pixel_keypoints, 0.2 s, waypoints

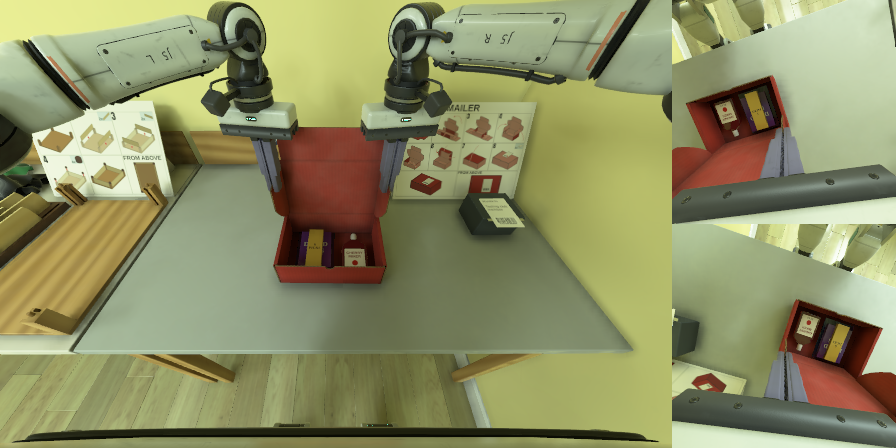R 113 -86 498, 0 69 72, -99 11 -11, 2. L -137 -88 498, 0 69 73, -99 -12 12, 2. Base. Head 0 48. Camera 526, 0 -67 -74

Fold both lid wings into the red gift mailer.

R556362499550441497543442502 L428361499437440497445440502 B500500500 E500500
